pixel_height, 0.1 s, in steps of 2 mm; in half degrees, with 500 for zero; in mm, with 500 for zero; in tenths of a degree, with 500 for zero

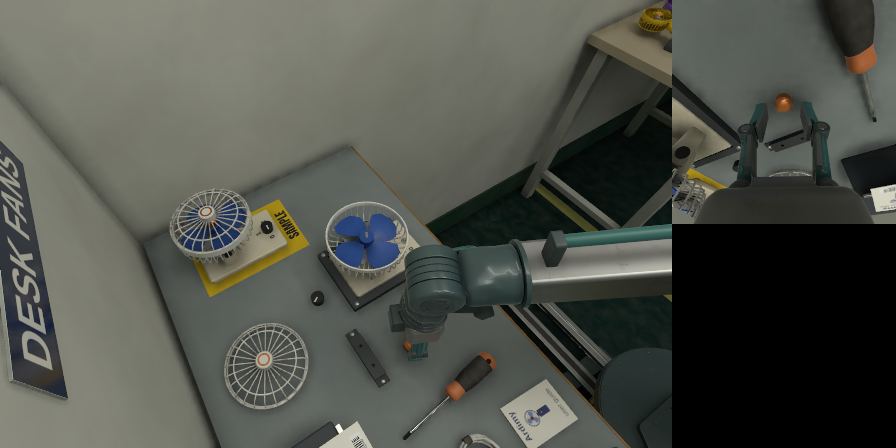R 106 680 228, 0 100 0, 9 0 -100, 43. Base. Camera 1518, -3 82 57, 100 4 0

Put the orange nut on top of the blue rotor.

R411342410500500500500 B500500500
